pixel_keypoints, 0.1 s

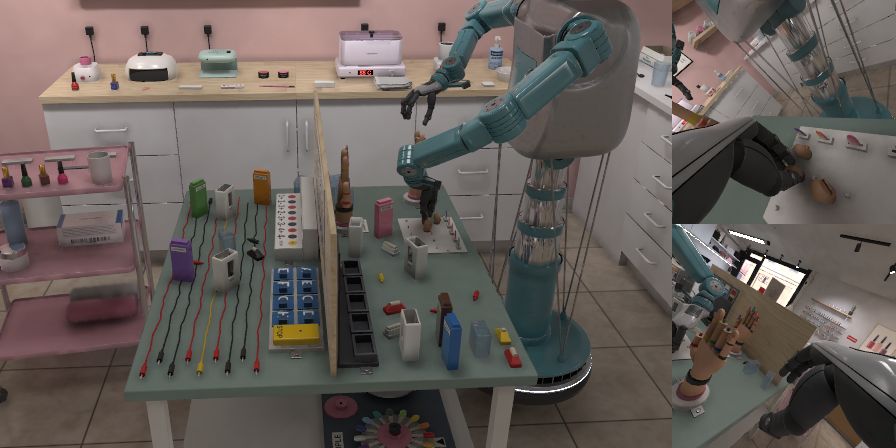R 262 -343 2262, -26 96 7, -82 -18 -54, 58, tips 15 10 124, 21 83 125, 4 83 125. L 262 -30 2017, 0 89 45, -50 39 -77, 6, tips 16 -35 124, 21 -56 125, 4 -55 125. Base. Camera 921, 0 -89 -45

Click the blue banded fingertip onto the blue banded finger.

R589288500589347501569336499t500500500i500500500m500499500 L591426500588484502590481498t501492498i499504499m500503499
